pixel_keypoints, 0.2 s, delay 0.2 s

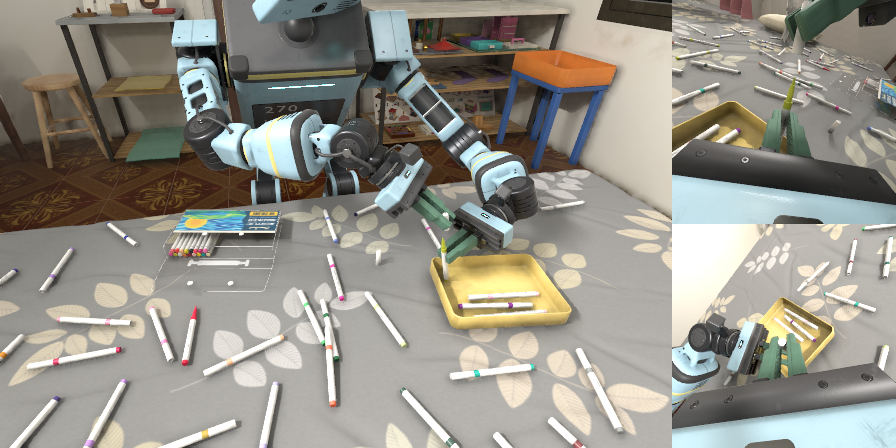R 193 -9 678, 77 62 11, -49 70 -53, 10. L 219 59 751, -80 55 -26, -55 -48 69, 10. Base. Camera 993, 0 -82 -57

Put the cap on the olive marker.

R555439518607496514603508522 L652495504606541500613550509 B500500500
